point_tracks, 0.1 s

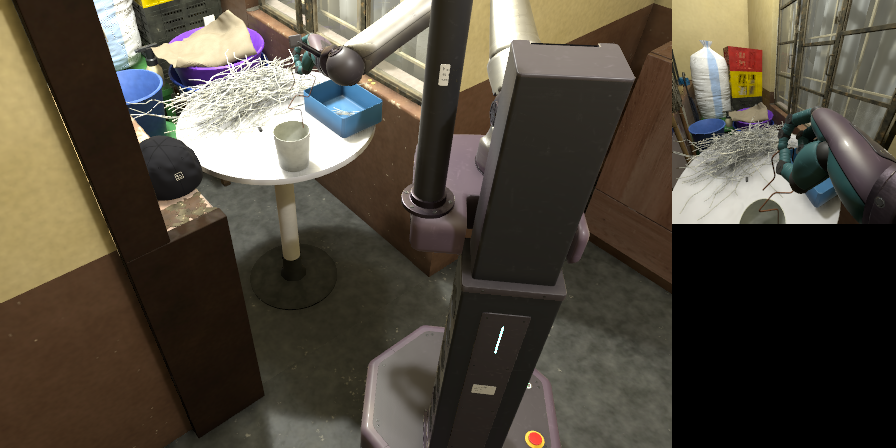R -92 -375 1303, -55 24 80, 14 -92 37, 0, tips 17 42 107, 23 50 108, 7 45 62, -10 43 56, -22 42 51. Camera 1629, -2 -73 -69
0: (323.2, 38.3, 1.207)
1: (295.2, 67.5, 1.299)
2: (296.6, 60.6, 1.306)
3: (0.017, 0.042, 0.107)
4: (0.023, 0.050, 0.108)
5: (0.007, 0.045, 0.062)
6: (-0.010, 0.043, 0.056)
7: (-0.022, 0.042, 0.051)

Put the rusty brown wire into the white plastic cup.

0: (316.2, 39.2, 1.203)
1: (290.3, 68.1, 1.298)
2: (290.4, 60.5, 1.304)
3: (0.018, 0.049, 0.103)
4: (0.020, 0.045, 0.105)
5: (0.007, 0.045, 0.063)
6: (-0.011, 0.043, 0.056)
7: (-0.021, 0.041, 0.051)
